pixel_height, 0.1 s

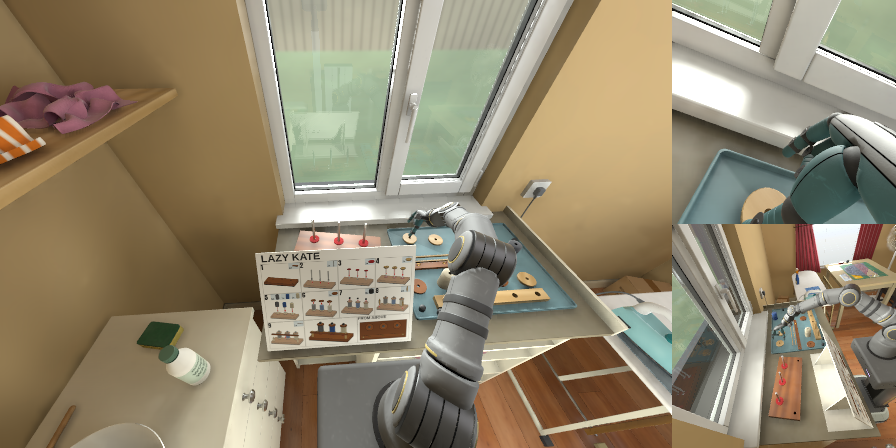R 296 629 636, -37 93 6, 18 0 98, 45, tips 13 -1 105, 13 78 106, 5 37 62. Base. Camera 717, 0 69 72, 100 0 0

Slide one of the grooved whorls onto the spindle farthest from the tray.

R411231056500502499499t500501500i500500500m500500501 B500500500
